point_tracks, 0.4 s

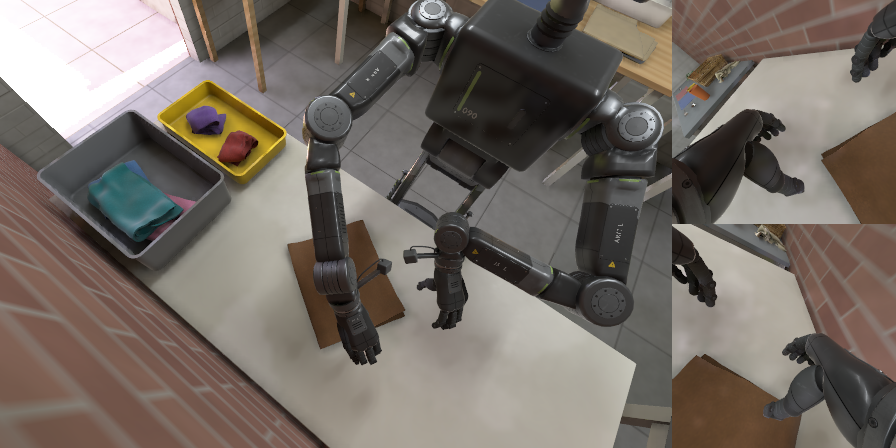R 66 259 770, 5 40 91, 42 82 -38, 83, tips 15 -2 124, 21 96 126, 4 95 125, -13 96 122, -28 96 107. L 232 203 810, -17 48 86, -32 -85 41, 82, tips 15 2 124, 21 -95 125, 4 -95 125, -13 -96 122, -27 -93 108. Base. Camera 892, 7 -42 -90
0: (364.5, 326.5, 0.660)
1: (353.3, 311.9, 0.790)
2: (372.9, 353.0, 0.750)
3: (0.015, -0.002, 0.124)
4: (0.021, 0.096, 0.126)
5: (0.004, 0.095, 0.125)
6: (-0.013, 0.096, 0.122)
7: (-0.028, 0.096, 0.107)
10: (451.1, 289.8, 0.707)
11: (419.2, 285.2, 0.831)
12: (437.2, 324.3, 0.789)
13: (0.015, 0.002, 0.124)
14: (0.021, -0.095, 0.125)
15: (0.004, -0.095, 0.125)
16: (-0.013, -0.096, 0.122)
17: (-0.027, -0.093, 0.108)
base: (0.000, 0.000, 0.000)

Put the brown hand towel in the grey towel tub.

0: (361.6, 324.3, 0.661)
1: (351.3, 310.4, 0.791)
2: (370.7, 351.4, 0.751)
5: (0.004, 0.096, 0.125)
10: (448.2, 287.9, 0.706)
11: (416.9, 283.7, 0.830)
12: (434.8, 322.6, 0.789)
15: (0.004, -0.096, 0.125)
16: (-0.013, -0.095, 0.122)
17: (-0.028, -0.097, 0.106)
base: (-0.004, -0.098, 0.006)
